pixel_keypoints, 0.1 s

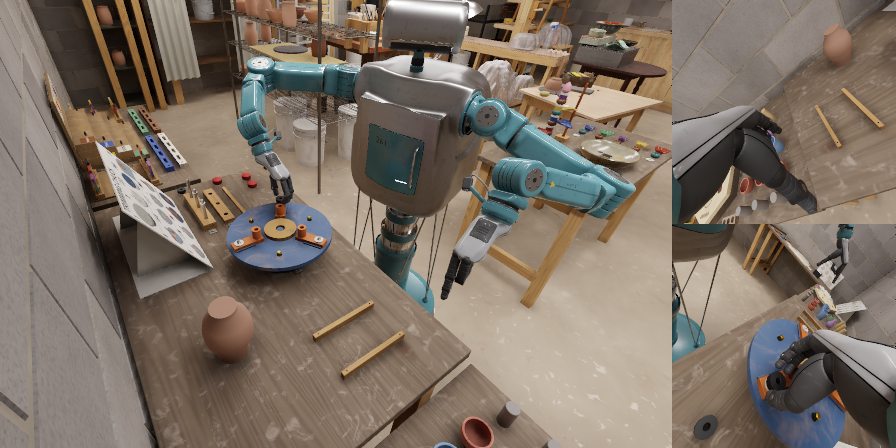R -172 -88 1059, -4 79 61, 66 49 -58, 36, tips 15 22 124, 24 72 126, 6 73 125. L 246 108 683, -3 79 61, 65 -45 61, 72, tips 15 12 123, 16 -106 124, 6 -44 74. Base. Camera 706, 3 -79 -61

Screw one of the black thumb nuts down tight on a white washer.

R442405499437454492452460507t500500500i500500500m500499501 L637510499629562497611597502t500499501i500501500m500500501 B500500500
